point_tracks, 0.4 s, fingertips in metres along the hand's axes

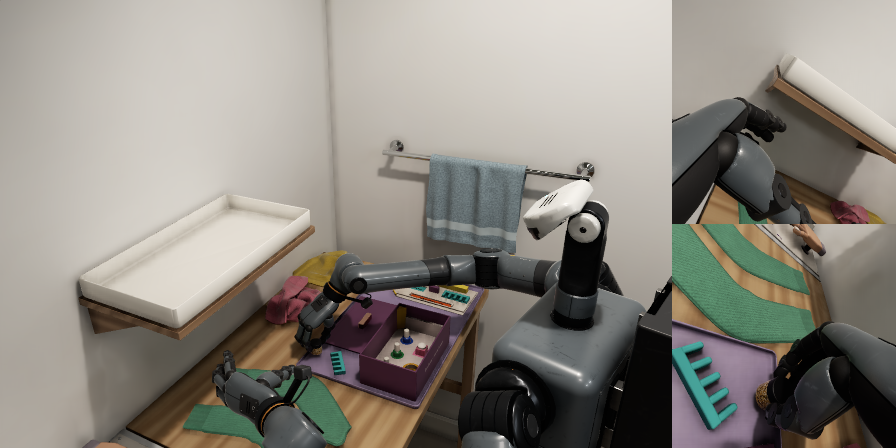R -53 312 1491, -5 82 56, -85 26 -45, 25, tips 17 26 123, 26 69 125, 6 66 125, -13 40 63. L -139 255 1011, 10 -16 98, 99 10 -9, 96, tips 17 13 122, 29 -106 123, 6 -107 125, -18 -107 121. Base. Camera 974, -4 -90 -43
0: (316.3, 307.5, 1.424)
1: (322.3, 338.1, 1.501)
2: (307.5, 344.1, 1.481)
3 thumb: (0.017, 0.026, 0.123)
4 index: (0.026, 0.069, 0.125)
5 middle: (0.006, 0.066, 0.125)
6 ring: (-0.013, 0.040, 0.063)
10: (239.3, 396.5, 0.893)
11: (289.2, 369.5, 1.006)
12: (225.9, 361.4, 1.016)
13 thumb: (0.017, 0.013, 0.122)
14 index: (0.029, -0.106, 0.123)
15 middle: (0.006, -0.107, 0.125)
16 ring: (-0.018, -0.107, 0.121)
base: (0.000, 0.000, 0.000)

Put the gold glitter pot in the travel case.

0: (316.0, 302.5, 1.416)
1: (319.6, 334.5, 1.491)
2: (309.6, 338.6, 1.477)
3 thumb: (0.018, 0.034, 0.122)
4 index: (0.025, 0.066, 0.124)
5 middle: (0.006, 0.061, 0.124)
6 ring: (-0.013, 0.040, 0.058)
10: (239.5, 396.5, 0.893)
11: (289.4, 369.4, 1.006)
12: (226.1, 361.3, 1.016)
